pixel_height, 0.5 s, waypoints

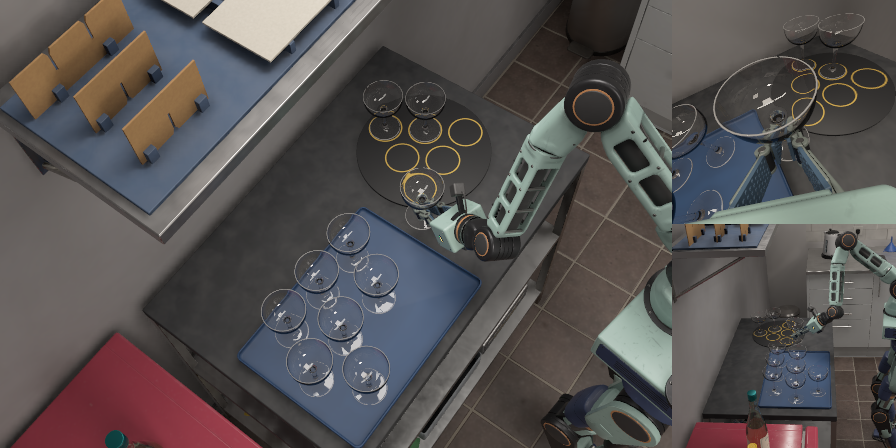R 49 1529 864, -46 62 64, 81 0 58, 8. Camera 1623, -8 88 48, 100 9 0

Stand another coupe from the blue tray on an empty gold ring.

R400153081500506500497
